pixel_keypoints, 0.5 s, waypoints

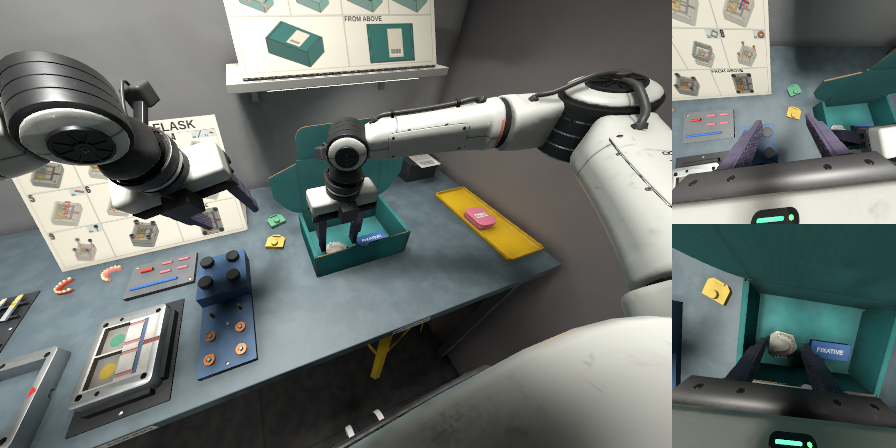R 4 41 540, -5 62 78, 94 -24 25, 66. L -201 -20 422, 1 25 97, 92 -37 9, 80. Base. Head -22 44. Camera 1253, 0 -72 -69

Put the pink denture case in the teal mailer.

R524422396497491423538483409 L353444500418468500368497499 B500500500
